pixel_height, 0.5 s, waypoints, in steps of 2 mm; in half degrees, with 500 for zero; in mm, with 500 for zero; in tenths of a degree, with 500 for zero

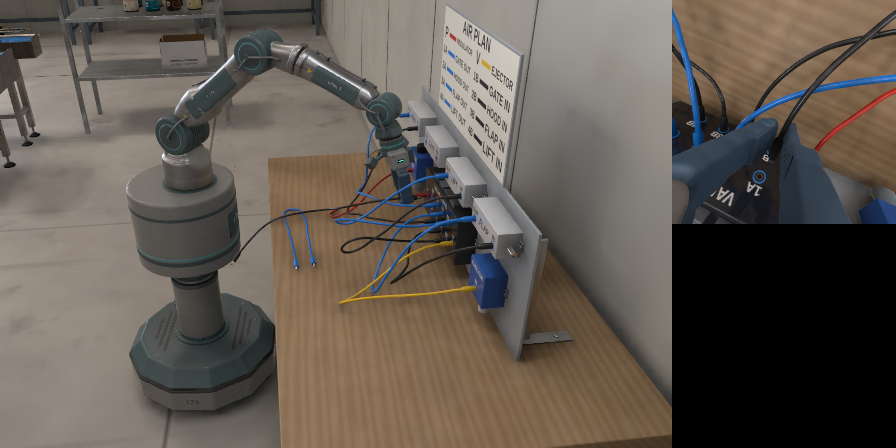R 176 760 1436, 25 95 -17, -13 21 97, 10. Base. Camera 1663, -1 50 87, 100 1 0

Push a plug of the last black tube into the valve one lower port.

R406213433500499499490 B500500500
